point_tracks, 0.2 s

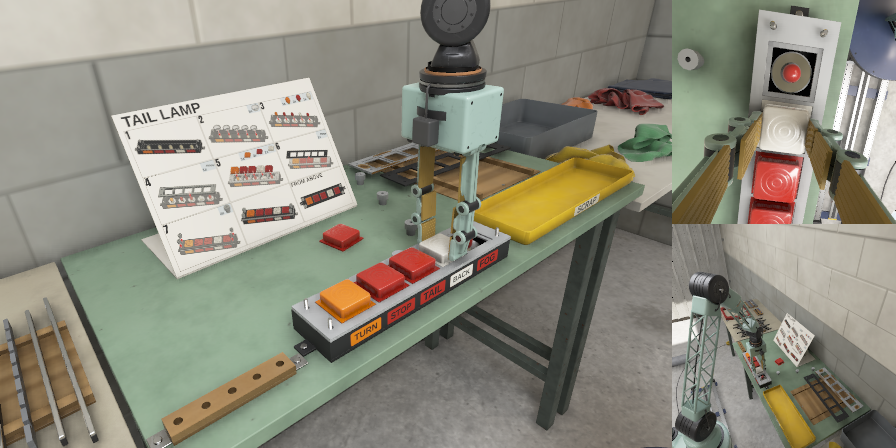R 173 20 750, 5 88 46, 62 34 -71, 53. Base. Camera 444, -5 -88 -46
0: (445.4, 166.3, 0.694)
1: (424.2, 227.8, 0.776)
2: (459.0, 243.7, 0.724)
base: (0.000, 0.000, 0.000)

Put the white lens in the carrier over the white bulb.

0: (445.2, 166.9, 0.695)
1: (421.6, 227.2, 0.780)
2: (461.9, 245.6, 0.720)
